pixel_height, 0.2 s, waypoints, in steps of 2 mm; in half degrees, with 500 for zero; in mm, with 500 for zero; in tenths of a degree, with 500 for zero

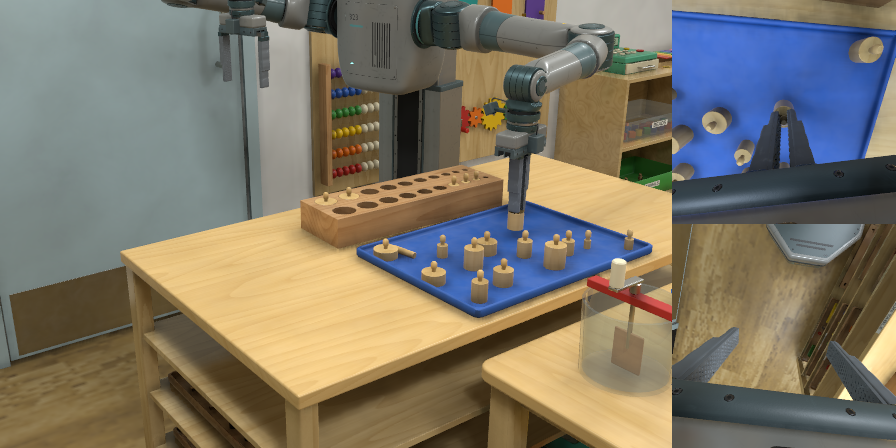R -241 414 2171, 0 100 0, 76 0 -66, 128. L 375 592 1671, 0 100 0, 67 0 74, 11. Base. Camera 1432, 0 35 94, 100 1 0

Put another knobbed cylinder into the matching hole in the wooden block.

R244078509500500500500 L506183440500500500489 B500500500
